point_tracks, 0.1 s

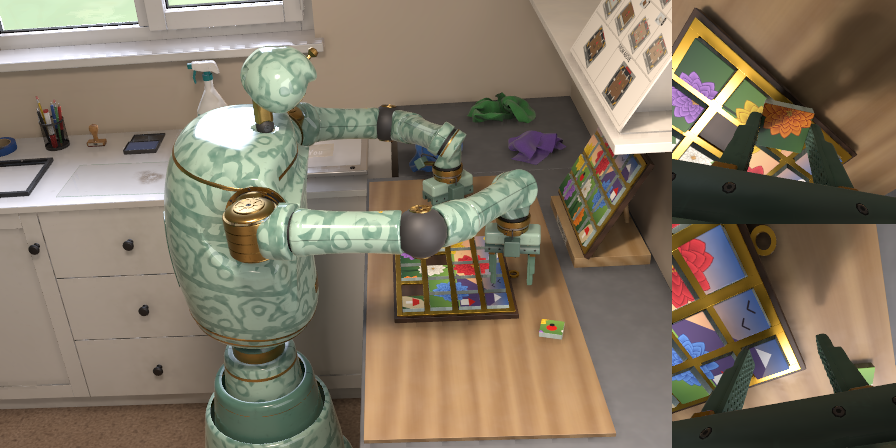R 372 113 1807, 8 87 49, 98 3 -22, 64. L 267 -3 2021, 8 87 49, 89 -29 36, 46. Base. Camera 1099, -8 -86 -50
0: (511.8, 227.2, 1.748)
1: (490.4, 275.4, 1.816)
2: (530.8, 277.3, 1.798)
10: (446.7, 176.4, 1.963)
11: (459.2, 217.8, 2.033)
12: (435.9, 225.8, 2.009)
base: (0.000, 0.000, 0.000)

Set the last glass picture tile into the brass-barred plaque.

0: (524.3, 235.9, 1.717)
1: (502.0, 284.1, 1.786)
2: (543.2, 287.0, 1.765)
10: (435.8, 189.2, 1.912)
11: (449.3, 232.6, 1.978)
12: (423.8, 238.5, 1.963)
